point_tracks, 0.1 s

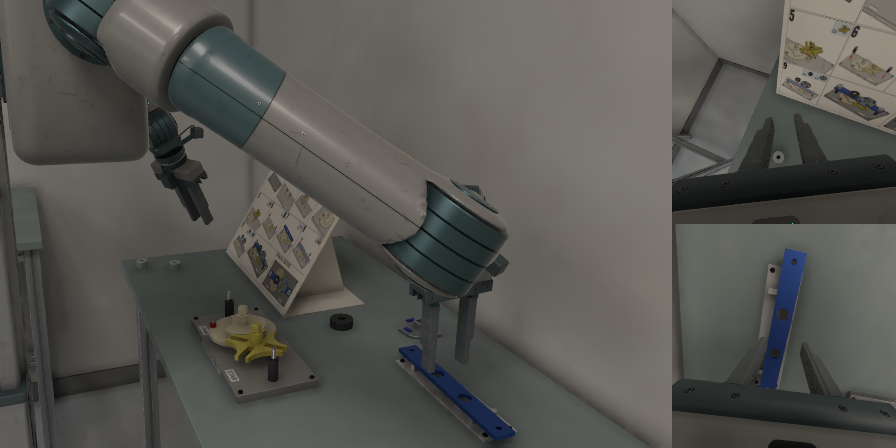R 179 221 1067, -2 95 31, -89 12 -45, 56. L -329 -18 1591, 24 74 63, 81 21 -55, 34. Base. Camera 592, 4 -95 -30
0: (450.0, 290.6, 1.030)
1: (462.7, 353.0, 1.084)
2: (425.2, 363.0, 1.050)
10: (181.2, 177.0, 1.515)
11: (207.9, 217.7, 1.576)
12: (192.6, 213.4, 1.606)
base: (0.000, 0.000, 0.000)

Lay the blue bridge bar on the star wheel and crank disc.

0: (457.6, 301.7, 1.038)
1: (469.6, 364.8, 1.088)
2: (430.8, 372.7, 1.058)
